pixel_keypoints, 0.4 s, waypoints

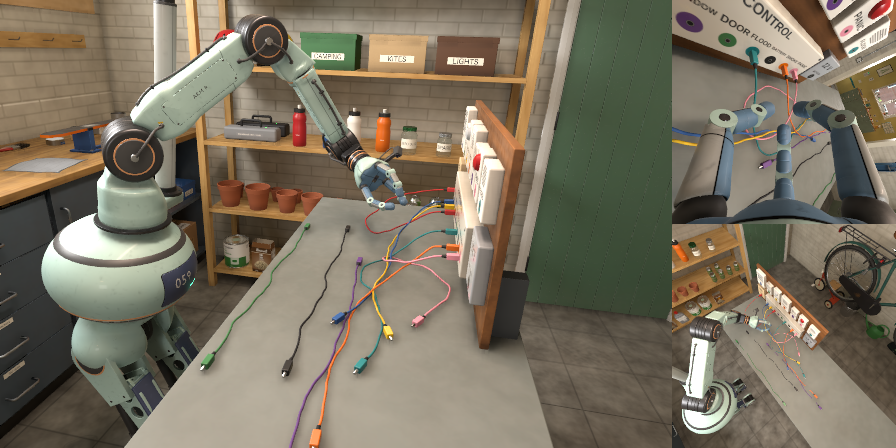R 145 -59 1072, 50 62 -60, -70 -12 -70, 25, tips 0 -21 147, 18 10 147, -18 10 147. Base. Camera 477, 3 -93 -36

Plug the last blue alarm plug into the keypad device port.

R538432429554491411540485426t500500500i500500500m500500500
